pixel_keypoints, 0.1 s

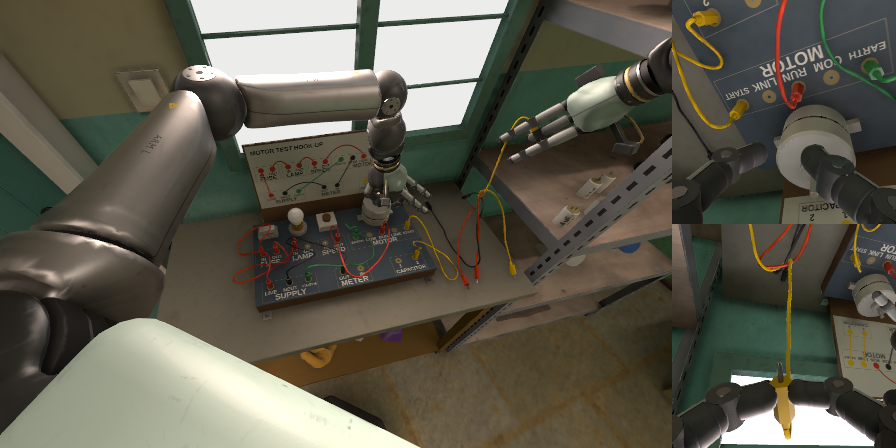R 413 -181 547, -25 17 95, -87 40 -30, 5, tips 0 -13 129, 23 77 145, 0 10 131, -23 77 145. L 139 -57 714, 18 53 83, -96 -8 25, 22, tips 0 21 145, 23 -98 134, 0 -19 146, -23 -103 129. Base. Head 22 50. Camera 683, 0 -64 -77

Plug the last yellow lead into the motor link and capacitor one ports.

R791276419712333437706338440t500507496i500498501m500487492r500497501 L549421500541466502560468499t500500500i500495495m500500500r500500501 B500500500
